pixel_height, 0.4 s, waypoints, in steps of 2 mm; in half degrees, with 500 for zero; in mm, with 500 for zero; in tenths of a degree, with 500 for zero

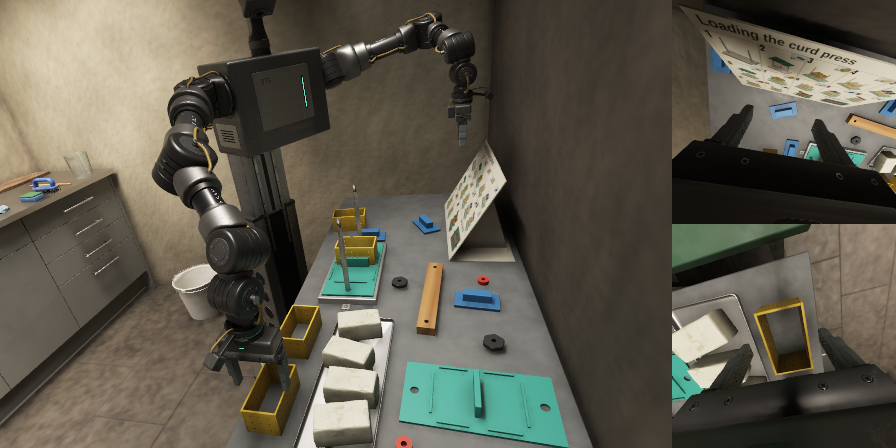R -222 584 537, 0 100 -1, -97 0 23, 92. L 379 372 1287, 0 100 -1, -21 -1 -98, 82. Base. Camera 1486, -6 44 90, 99 13 0

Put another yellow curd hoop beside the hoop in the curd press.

R260380451 L464136559500500499500 B500500500
